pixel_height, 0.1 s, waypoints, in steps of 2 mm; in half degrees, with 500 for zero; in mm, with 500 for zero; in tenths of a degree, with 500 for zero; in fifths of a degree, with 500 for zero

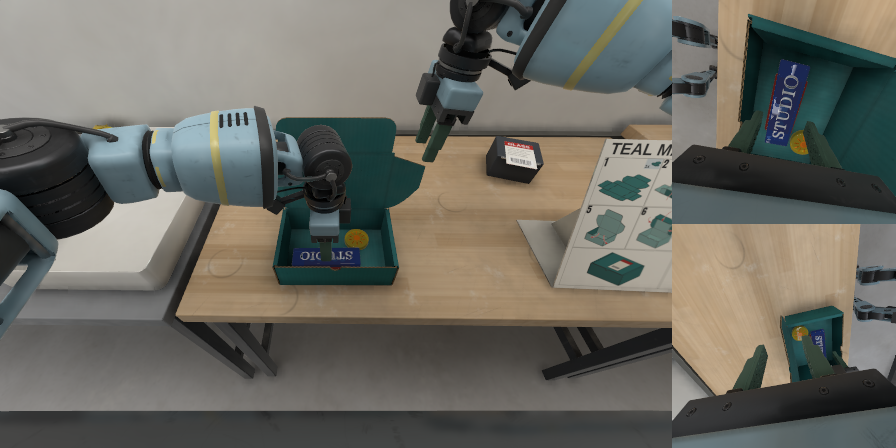R 164 273 415, -11 99 0, 0 0 -100, 49. L -20 437 317, -1 100 0, -1 0 100, 58. Base. Head 0 50. Camera 1317, 0 77 64, 100 0 0

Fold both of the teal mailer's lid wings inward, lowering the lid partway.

R425144522500500500500 L314219475500501500500 B500500500 E500498
